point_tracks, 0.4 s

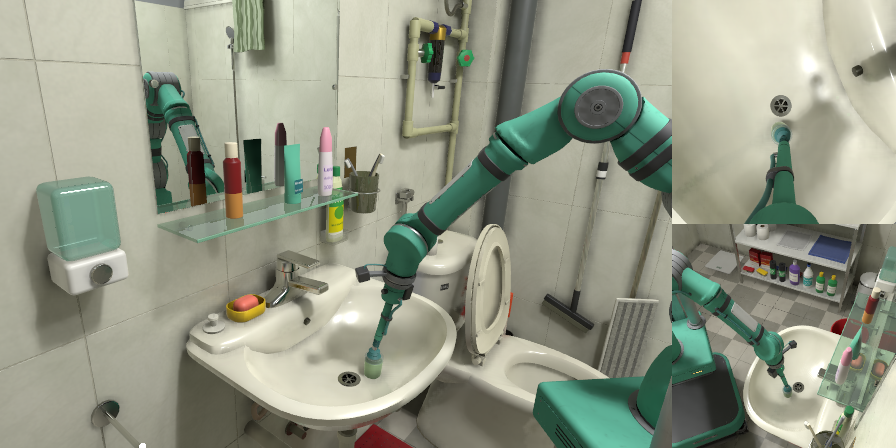R 82 303 978, -21 89 40, -54 -45 71, 0. Camera 1303, 2 -95 -31
0: (384.7, 313.6, 0.929)
1: (373.6, 358.8, 0.971)
2: (368.4, 352.9, 0.985)

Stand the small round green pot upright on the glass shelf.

0: (385.3, 305.5, 0.923)
1: (374.0, 351.3, 0.965)
2: (368.7, 345.4, 0.979)
